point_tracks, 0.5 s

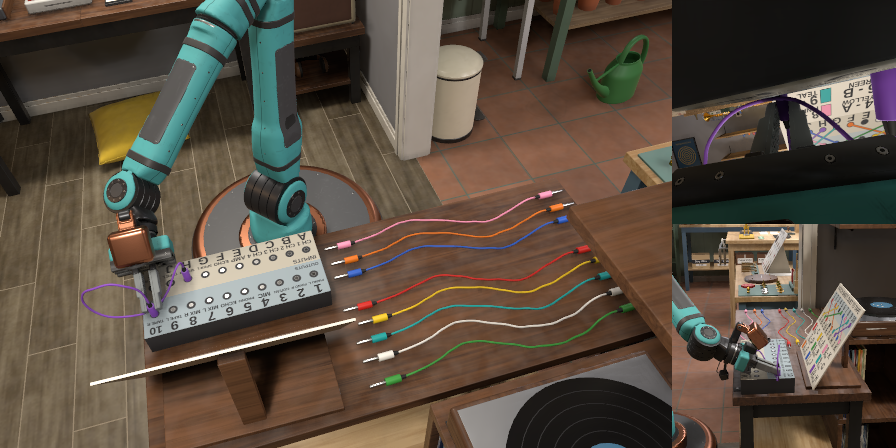R -341 149 1046, 27 92 -30, 96 -23 14, 12. Camera 1726, -6 -67 -74
0: (139.9, 243.6, 1.082)
1: (141.5, 306.1, 1.044)
2: (159.2, 301.6, 1.048)

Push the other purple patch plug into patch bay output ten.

0: (139.1, 243.2, 1.081)
1: (137.2, 306.6, 1.042)
2: (162.0, 300.3, 1.048)
